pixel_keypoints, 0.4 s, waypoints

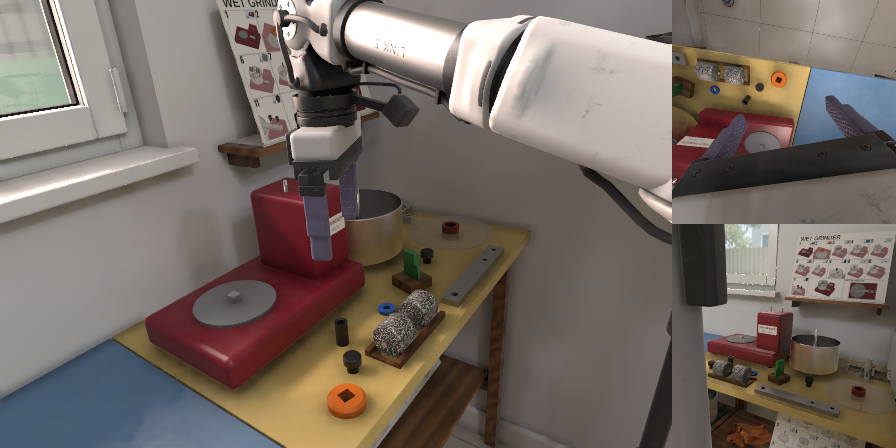R 1 2 525, 8 92 38, -27 39 -88, 110. Base. Camera 498, -8 -92 -38

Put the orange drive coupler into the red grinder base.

R491348498 B521473480
